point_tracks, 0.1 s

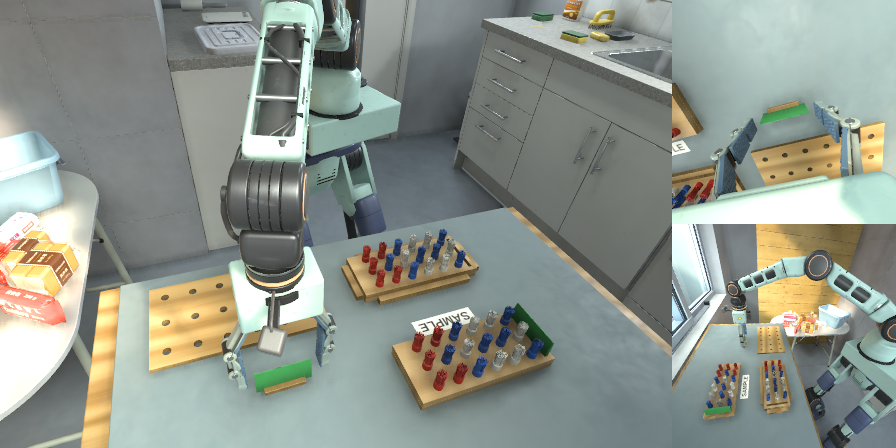R -73 192 557, -4 78 63, -94 18 -28, 100. Base. Camera 563, 4 -78 -63
0: (277.3, 306.0, 0.482)
1: (323.5, 351.7, 0.574)
2: (237.5, 375.6, 0.541)
base: (0.000, 0.000, 0.000)

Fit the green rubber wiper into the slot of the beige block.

0: (277.7, 312.3, 0.490)
1: (323.1, 356.3, 0.582)
2: (238.5, 381.0, 0.547)
